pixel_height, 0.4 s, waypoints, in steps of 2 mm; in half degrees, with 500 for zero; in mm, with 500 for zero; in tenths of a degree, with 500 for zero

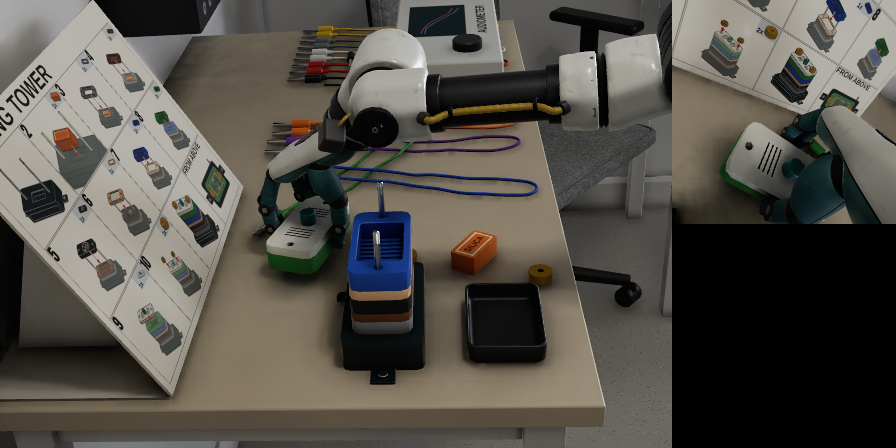R -76 557 960, 1 100 -1, -91 1 42, 53, tips 14 12 124, 24 79 126, 7 80 125, -10 43 56, -22 42 51. Base. Camera 1441, -4 50 87, 100 8 0

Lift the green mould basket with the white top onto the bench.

R308246433500500500486t501521497i499490499m499489498r500500500l500500500 B500500500
